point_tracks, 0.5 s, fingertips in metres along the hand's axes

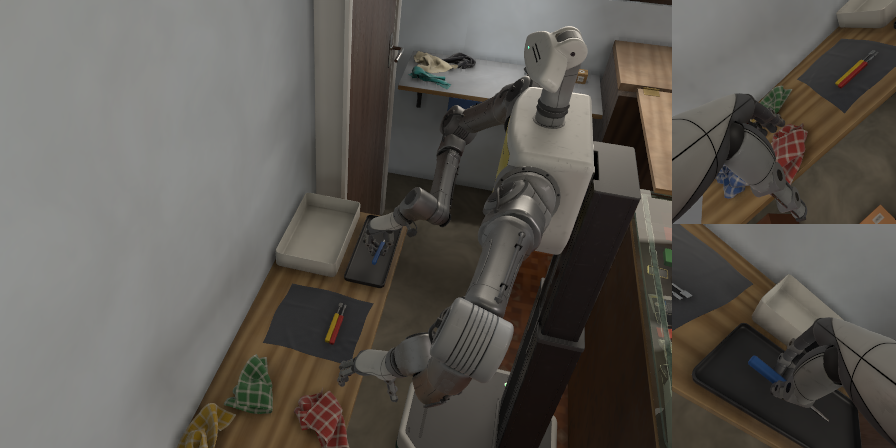R 133 85 1893, -1 75 66, -97 -17 18, 9, tips 16 38 135, 25 64 135, 7 63 135, -12 61 131. L 83 376 1410, -1 75 66, 90 30 -33, 104, tips 9 10 133, 25 -112 135, 6 -113 135, -11 -113 131. Base. Camera 1371, 1 -75 -66
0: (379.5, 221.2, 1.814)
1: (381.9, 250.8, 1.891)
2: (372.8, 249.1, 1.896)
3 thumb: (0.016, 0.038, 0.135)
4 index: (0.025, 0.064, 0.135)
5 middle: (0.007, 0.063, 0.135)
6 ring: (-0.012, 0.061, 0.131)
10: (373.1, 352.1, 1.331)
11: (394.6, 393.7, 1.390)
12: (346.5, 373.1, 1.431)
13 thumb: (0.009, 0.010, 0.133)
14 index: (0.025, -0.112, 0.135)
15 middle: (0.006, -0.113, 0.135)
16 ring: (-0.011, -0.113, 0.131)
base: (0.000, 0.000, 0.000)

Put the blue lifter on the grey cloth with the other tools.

0: (363.8, 241.1, 1.733)
1: (365.6, 270.7, 1.810)
2: (359.2, 269.5, 1.814)
3 thumb: (0.017, 0.054, 0.130)
4 index: (0.024, 0.057, 0.133)
5 middle: (0.006, 0.059, 0.134)
6 ring: (-0.011, 0.058, 0.130)
10: (372.9, 352.5, 1.331)
11: (394.5, 394.0, 1.390)
12: (346.3, 373.4, 1.430)
